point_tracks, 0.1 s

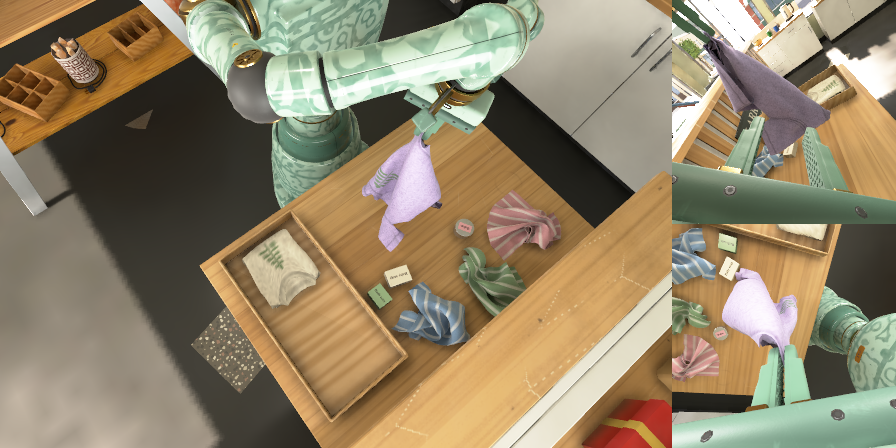R 147 -158 659, -15 27 95, -88 -48 -1, 4. L 249 -271 828, -66 75 -2, -32 -27 91, 41. Base. Camera 1011, -1 -34 -94
0: (454.9, 85.7, 0.545)
1: (429.6, 132.1, 0.659)
2: (417.0, 125.2, 0.659)
10: (491.7, 51.5, 0.829)
11: (445.6, 94.3, 0.855)
12: (463.0, 93.5, 0.800)
base: (0.000, 0.000, 0.000)

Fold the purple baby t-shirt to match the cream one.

0: (454.8, 85.6, 0.545)
1: (428.8, 131.6, 0.659)
2: (417.7, 125.5, 0.659)
10: (487.3, 56.5, 0.828)
11: (442.0, 98.9, 0.847)
12: (462.6, 100.3, 0.796)
